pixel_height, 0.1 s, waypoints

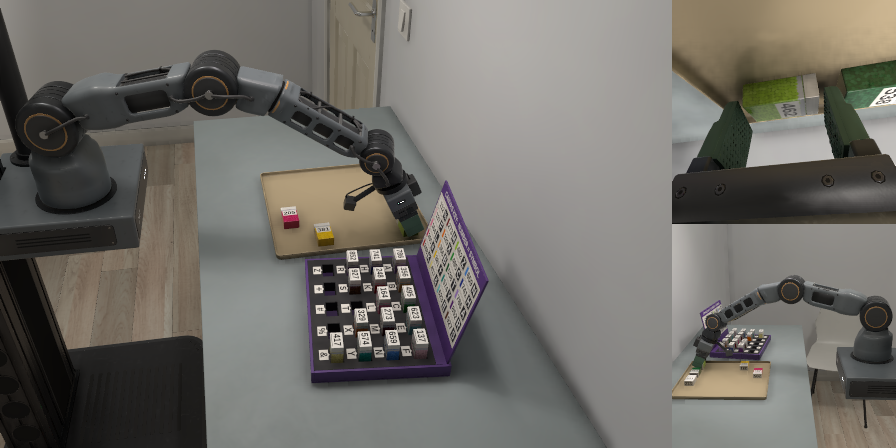R 169 771 1085, 42 90 9, -20 0 98, 65. Base. Camera 804, 1 59 81, 100 -2 0

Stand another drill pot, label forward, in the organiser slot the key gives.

R407220025501500500487 B500500500
